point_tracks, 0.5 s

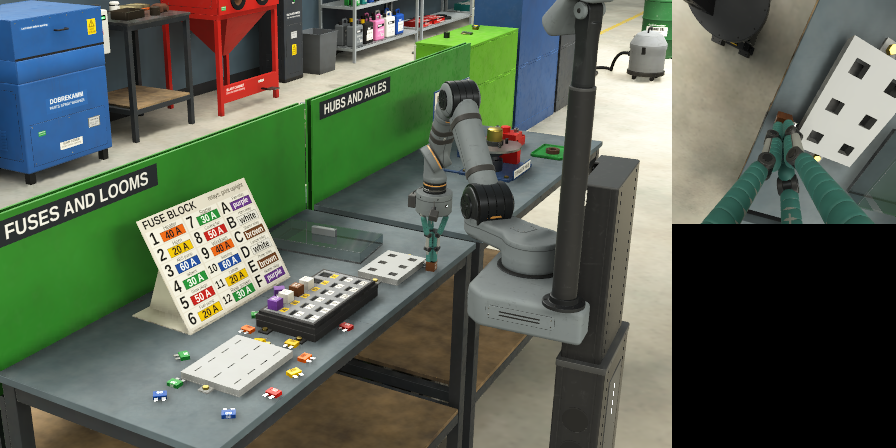R 269 93 2676, -1 93 36, -80 21 -56, 2. Base. Camera 1875, 0 -94 -35
0: (432.2, 216.3, 2.632)
1: (433.1, 255.1, 2.682)
2: (427.4, 256.9, 2.670)
base: (0.000, 0.000, 0.000)

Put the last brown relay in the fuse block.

0: (443.3, 215.1, 2.609)
1: (443.0, 251.6, 2.679)
2: (424.6, 254.2, 2.645)
